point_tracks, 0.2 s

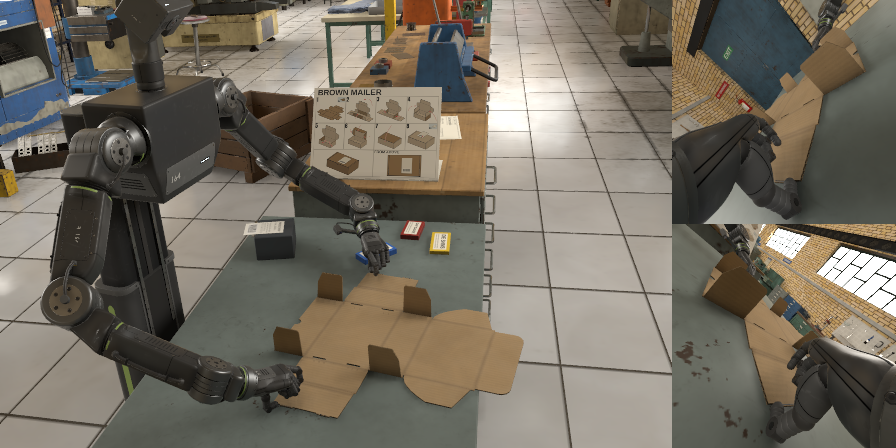R -98 352 1351, 38 73 57, 76 -60 26, 30, tips 11 10 90, 13 68 91, 5 37 63, -8 34 56, -18 33 50. L 101 138 1771, 14 99 6, -17 -4 98, 29, tips 10 -10 90, 13 -67 92, 5 -37 62, -8 -33 55, -18 -33 50. Base. Camera 900, -6 -90 -43
0: (260.9, 359.7, 1.283)
1: (277.4, 403.9, 1.345)
2: (296.4, 387.7, 1.357)
3: (0.011, 0.010, 0.090)
4: (0.013, 0.068, 0.091)
5: (0.005, 0.037, 0.063)
6: (-0.008, 0.034, 0.056)
7: (-0.018, 0.033, 0.050)
10: (366.6, 230.3, 1.764)
11: (370.8, 273.6, 1.796)
12: (375.0, 275.8, 1.747)
13: (0.010, -0.010, 0.090)
14: (0.013, -0.067, 0.092)
15: (0.005, -0.037, 0.062)
16: (-0.008, -0.033, 0.055)
17: (-0.018, -0.033, 0.050)
base: (0.000, 0.000, 0.000)

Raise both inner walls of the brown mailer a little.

0: (263.6, 356.9, 1.289)
1: (279.6, 401.3, 1.350)
2: (298.2, 385.7, 1.363)
3: (0.013, 0.010, 0.090)
5: (0.005, 0.037, 0.062)
10: (365.6, 231.5, 1.756)
11: (370.2, 274.8, 1.789)
12: (374.3, 277.0, 1.742)
13: (0.012, -0.010, 0.090)
14: (0.013, -0.068, 0.092)
16: (-0.008, -0.034, 0.055)
17: (-0.018, -0.033, 0.049)
